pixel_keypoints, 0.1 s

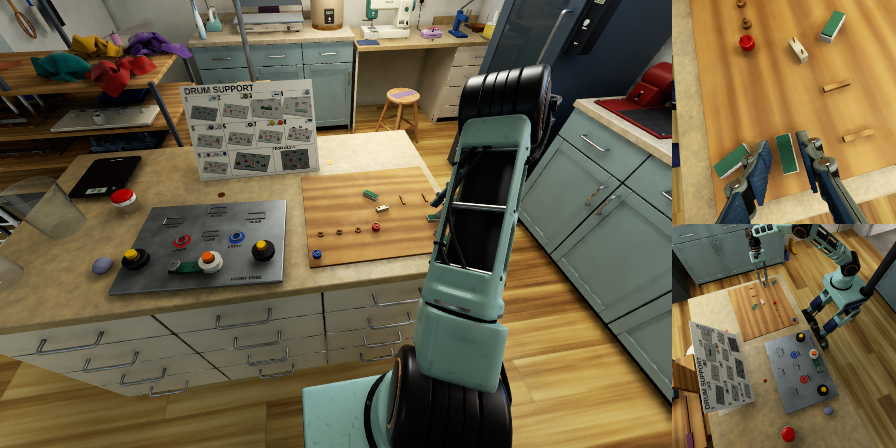R 302 -51 778, -47 63 62, -10 -74 67, 33. Base. Camera 611, 0 -67 -74

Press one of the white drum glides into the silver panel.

R633435516604488515599469514
